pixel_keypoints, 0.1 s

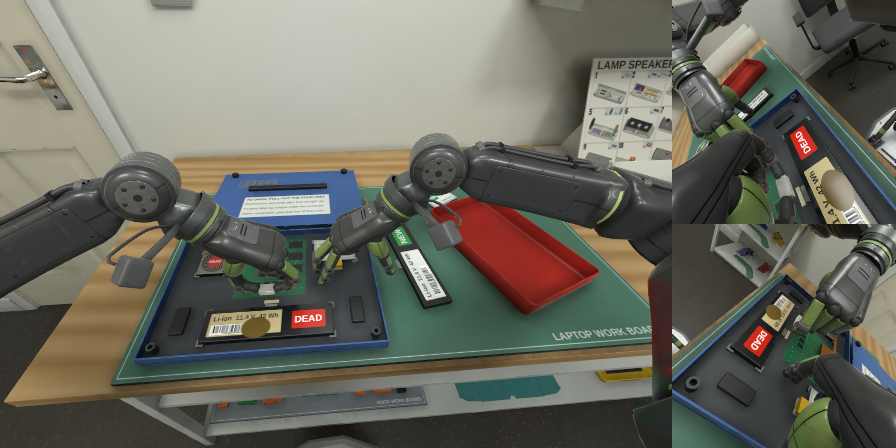R 34 84 469, 5 72 69, -100 9 -2, 96, tips 15 -12 123, 24 106 124, 6 106 125, -10 40 66, -21 39 60. L -107 105 432, 0 73 68, -100 5 -5, 10, tips 16 -29 107, 18 -64 109, 6 -45 63, -10 -43 56, -22 -42 51. Base. Head -7 43. Camera 1209, 0 -73 -68

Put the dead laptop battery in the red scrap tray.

R517487475547563475488568484t500512501i500488501m500488500r500500500l500500500 L409508478420590483432589482t501492496i502511494m500500500r500500500l500500500 B500500500
